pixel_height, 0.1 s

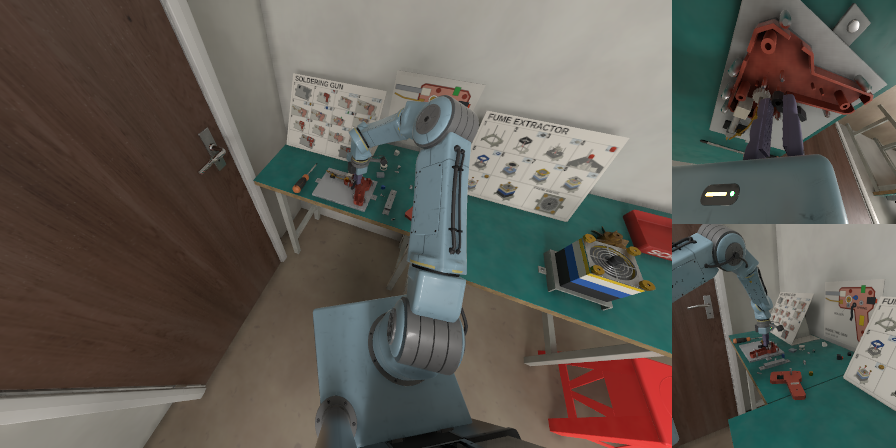R 89 638 662, 0 100 0, 37 0 -93, 13. Head -9 55. Camera 688, 0 82 57, 100 0 0

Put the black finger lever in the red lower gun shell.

R357180045500500500498
